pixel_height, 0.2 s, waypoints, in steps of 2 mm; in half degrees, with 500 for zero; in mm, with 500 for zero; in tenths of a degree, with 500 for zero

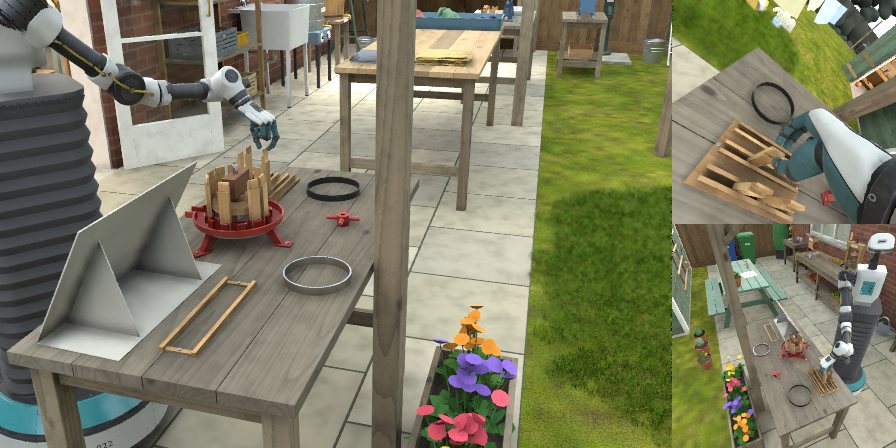R -226 607 2006, 0 100 0, 96 0 -28, 19, tips 15 30 125, 24 64 125, 6 64 125, -10 40 66, -21 39 60. Base. Camera 1509, 0 40 92, 100 1 0

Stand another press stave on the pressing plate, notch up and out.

R264147446500500500501t500500500i500501500m500501500r500500500l500501499 B500500500
